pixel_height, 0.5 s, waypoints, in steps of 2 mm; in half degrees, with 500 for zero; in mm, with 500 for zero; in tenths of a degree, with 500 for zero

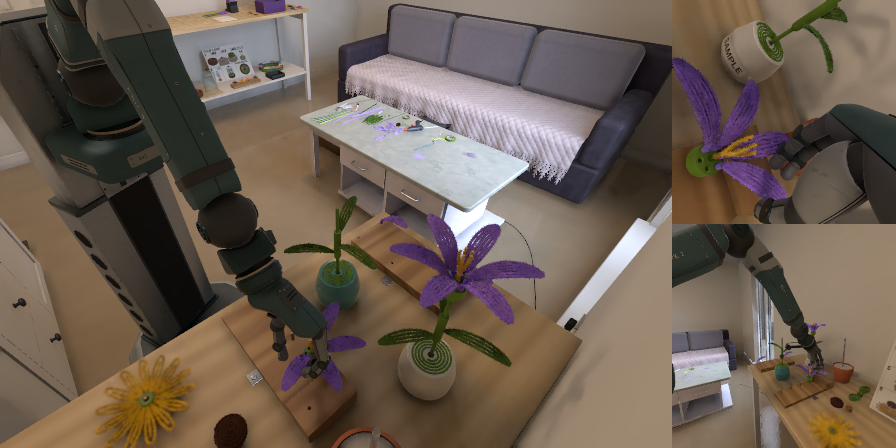R -64 500 254, -13 95 -27, 91 0 -43, 29, tips 15 25 124, 24 69 126, 7 69 126. Base. Camera 1443, -1 66 75, 100 1 0

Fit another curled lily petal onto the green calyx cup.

R296356475500500500485t500512500i500492500m500488500 B500500500
